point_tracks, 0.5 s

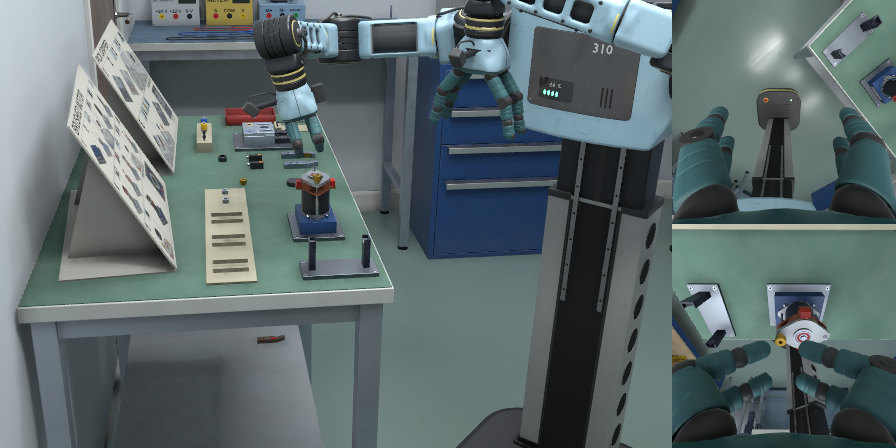R -46 -123 1548, 24 88 42, -16 -39 91, 23, tips 19 -19 109, 19 20 108, -19 19 108, -19 -19 108. L 222 -163 1356, -1 92 40, -80 -25 55, 112, tips 19 66 131, 19 -66 131, -19 -66 131, -19 66 131. Base. Camera 657, 2 -92 -40
0: (292.2, 91.9, 1.498)
1: (310.9, 158.5, 1.529)
2: (307.8, 150.9, 1.568)
3: (0.019, -0.019, 0.109)
4: (0.019, 0.020, 0.108)
5: (-0.019, 0.019, 0.108)
6: (-0.019, -0.019, 0.108)
10: (481.9, 43.4, 1.309)
11: (439.6, 112.1, 1.392)
12: (513.8, 127.4, 1.320)
13: (0.019, 0.066, 0.131)
14: (0.019, -0.066, 0.131)
15: (-0.019, -0.066, 0.131)
16: (-0.019, 0.066, 0.131)
base: (0.000, 0.000, 0.000)

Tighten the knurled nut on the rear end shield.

0: (304.2, 92.5, 1.481)
1: (319.5, 152.6, 1.549)
2: (299.5, 150.2, 1.559)
3: (0.019, -0.018, 0.109)
4: (0.019, 0.018, 0.109)
5: (-0.019, 0.017, 0.108)
6: (-0.019, -0.016, 0.109)
10: (482.1, 43.3, 1.308)
11: (439.7, 112.0, 1.392)
12: (513.9, 127.5, 1.320)
